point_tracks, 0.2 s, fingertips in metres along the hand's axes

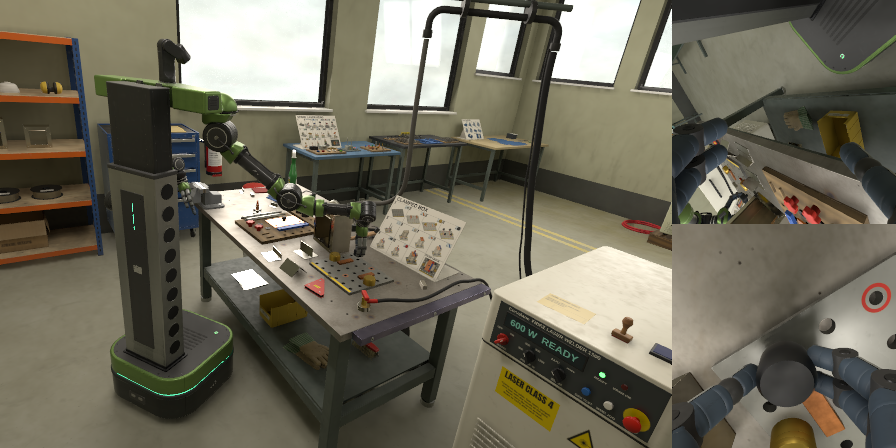R 106 128 1938, -10 93 36, 16 38 -91, 35, tips 0 -26 144, 12 26 146, -12 27 146. L -731 -79 2085, 40 88 -25, -10 31 94, 89, tips 0 54 145, 12 -53 147, -12 -53 147. Base. Camera 1617, 10 -93 -36
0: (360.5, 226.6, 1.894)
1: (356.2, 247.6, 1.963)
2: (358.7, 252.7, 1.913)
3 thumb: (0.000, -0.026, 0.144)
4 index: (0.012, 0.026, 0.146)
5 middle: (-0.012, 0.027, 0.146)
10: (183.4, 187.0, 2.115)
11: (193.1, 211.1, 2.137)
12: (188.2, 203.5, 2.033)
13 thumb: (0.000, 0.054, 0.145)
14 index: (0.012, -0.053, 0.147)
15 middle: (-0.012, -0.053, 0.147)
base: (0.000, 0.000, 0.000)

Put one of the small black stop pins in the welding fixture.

0: (360.7, 227.8, 1.899)
1: (356.7, 249.6, 1.960)
2: (358.6, 253.2, 1.923)
3 thumb: (0.000, 0.004, 0.132)
4 index: (0.012, 0.000, 0.137)
5 middle: (-0.012, -0.001, 0.135)
